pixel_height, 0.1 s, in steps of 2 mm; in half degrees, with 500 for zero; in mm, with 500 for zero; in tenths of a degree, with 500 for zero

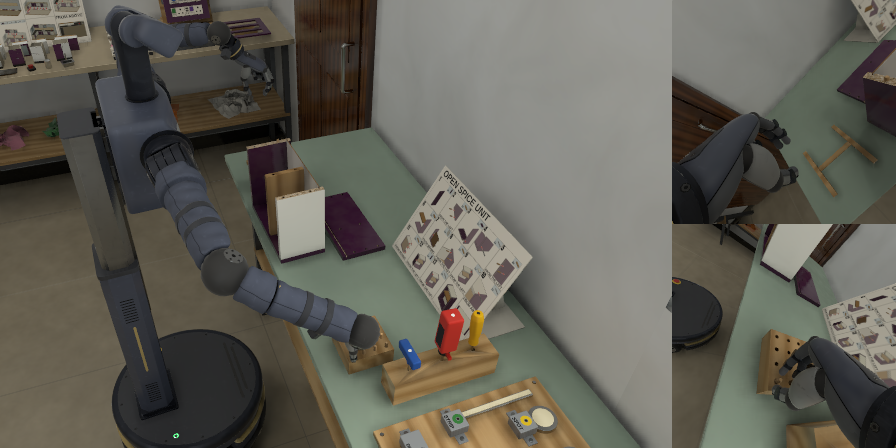R 51 1165 956, 0 100 0, 3 0 100, 8, tips 15 30 124, 15 63 125, 6 44 75, -10 40 66, -21 39 59. L -254 925 1852, 0 100 0, -99 0 -14, 36, tips 15 -21 124, 23 -72 125, 6 -72 125, -10 -40 66, -22 -39 60. Base. Camera 2086, 0 63 78, 100 -1 0

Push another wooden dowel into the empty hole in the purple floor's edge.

R352351460500500500499t500502500i500498500m500500499r500500499l500500500 L256090581500500500499t500500500i500501500m500500500r500499499l500500500 B500500500
